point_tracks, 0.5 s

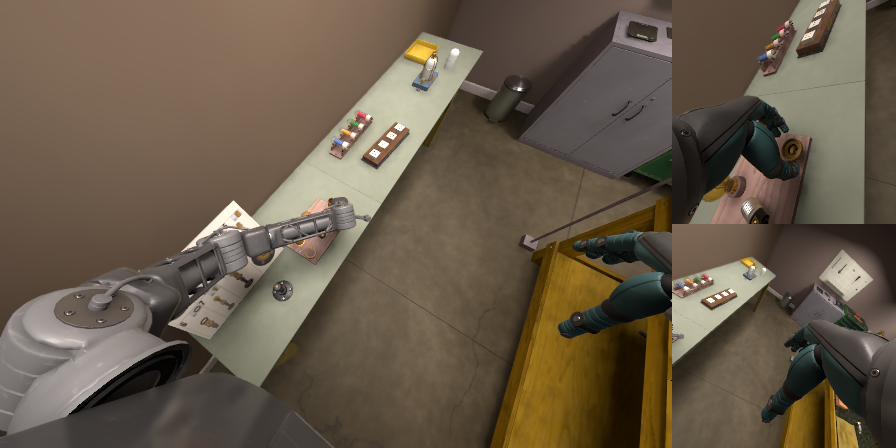R 300 75 275, 0 43 90, 57 -74 35, 96, tips 15 -12 123, 21 106 124, 4 106 125, -13 107 122. L 27 -35 930, 0 43 90, 12 90 -43, 53, tips 15 -13 124, 23 -81 125, 6 -81 125, -10 -40 66. Base. Camera 1747, 0 -43 -91
0: (739.9, 255.5, 0.166)
1: (570.3, 327.2, 0.254)
2: (588.0, 247.3, 0.295)
3: (0.015, -0.012, 0.123)
4: (0.021, 0.106, 0.124)
5: (0.004, 0.106, 0.125)
6: (-0.013, 0.107, 0.122)
10: (342.4, 199.3, 0.821)
11: (342.8, 222.4, 0.914)
12: (340.4, 206.8, 0.945)
13: (0.015, -0.013, 0.124)
14: (0.023, -0.081, 0.125)
15: (0.006, -0.081, 0.125)
16: (-0.010, -0.040, 0.066)
base: (0.000, 0.000, 0.000)

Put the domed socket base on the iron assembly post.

0: (740.1, 255.4, 0.166)
1: (570.5, 327.3, 0.254)
2: (588.1, 247.3, 0.295)
10: (342.2, 201.8, 0.843)
11: (342.6, 224.1, 0.935)
12: (340.3, 208.8, 0.967)
13: (0.015, -0.012, 0.124)
14: (0.024, -0.080, 0.125)
15: (0.007, -0.081, 0.125)
16: (-0.010, -0.040, 0.065)
